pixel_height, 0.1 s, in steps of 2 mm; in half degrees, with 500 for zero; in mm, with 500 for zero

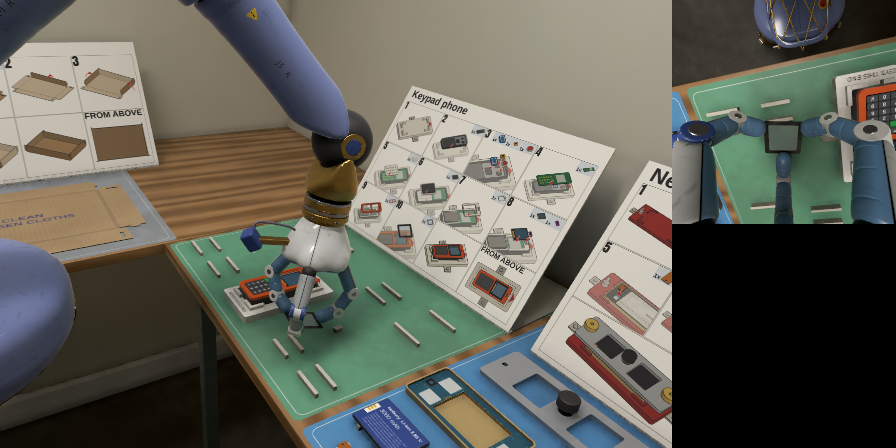R -16 439 598, -15 98 -12, 15 15 98, 42, tips 0 -30 133, 25 14 133, -25 14 132. Camera 1293, 3 44 90, 100 -7 0

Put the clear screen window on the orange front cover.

R299311431502498499485t500503499i496498498m505498498
